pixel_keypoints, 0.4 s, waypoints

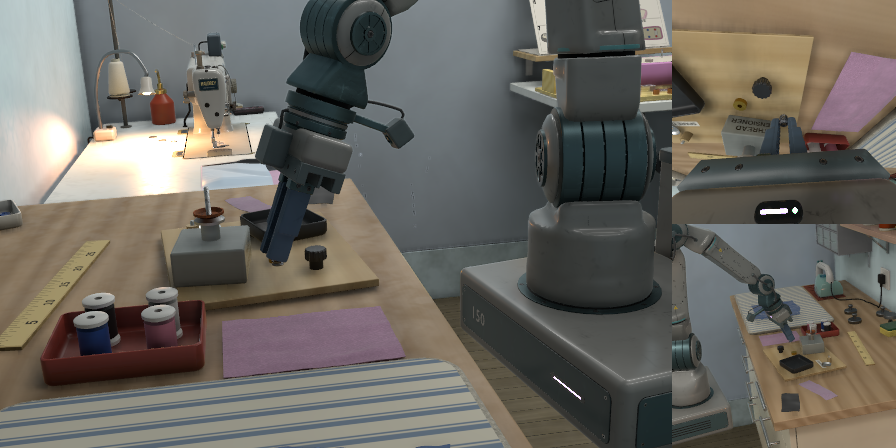R -60 22 819, -31 94 15, 37 26 -89, 11. Camera 310, -5 -95 -30

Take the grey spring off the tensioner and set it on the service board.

R478388508438550504447562510
